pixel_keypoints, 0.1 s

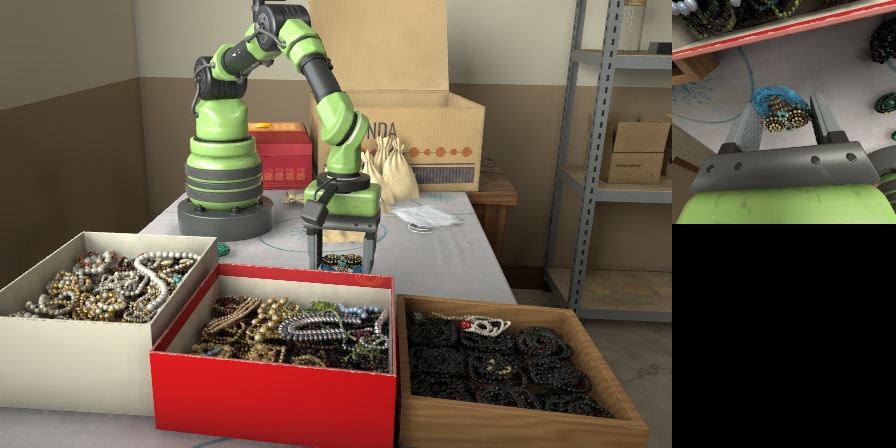R 8 48 860, -1 95 31, -99 -7 16, 60. Camera 383, 1 -95 -31

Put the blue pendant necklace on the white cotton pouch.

R520411550542534556493534541
